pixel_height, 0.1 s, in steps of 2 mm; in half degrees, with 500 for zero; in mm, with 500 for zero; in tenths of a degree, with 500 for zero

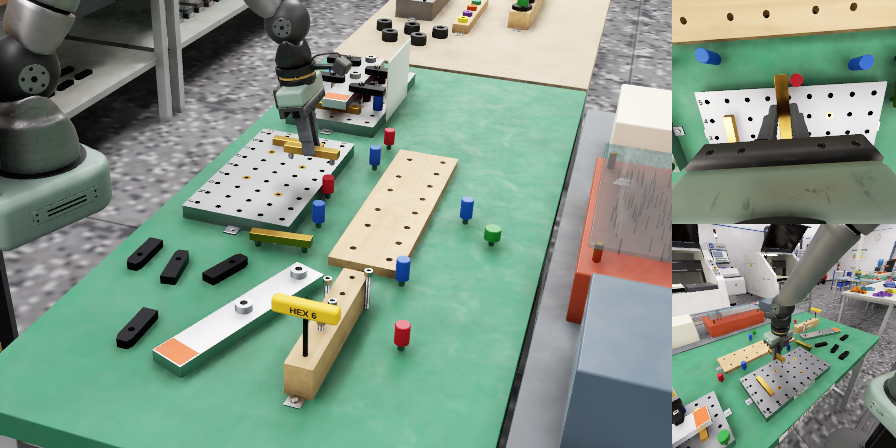R -26 642 1391, 19 98 -6, -30 0 -95, 17. Base. Camera 1547, 1 50 87, 100 -3 0

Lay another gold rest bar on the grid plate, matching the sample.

R284142452500502501483 B500500500
